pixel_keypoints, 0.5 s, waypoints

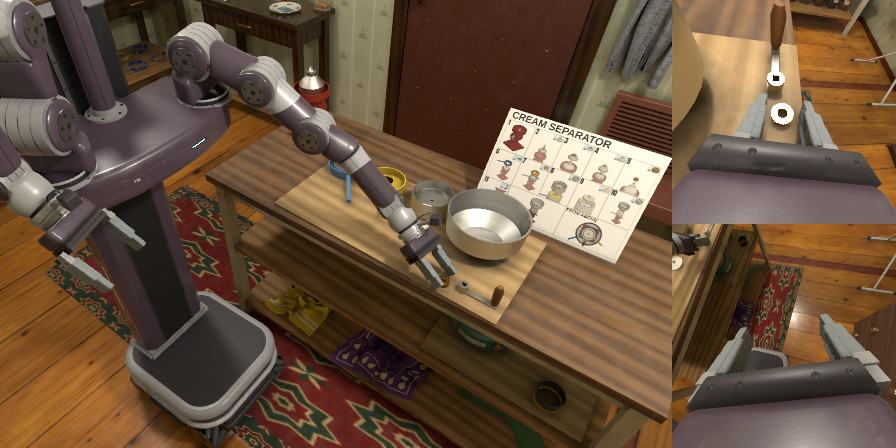R -384 70 839, 65 65 38, -23 66 -72, 94. L 273 133 1190, 59 81 -6, -71 47 -52, 46. Base. Camera 933, 1 -74 -68

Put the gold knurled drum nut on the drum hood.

R227491500302525500267593500 L578520500603580510609574490
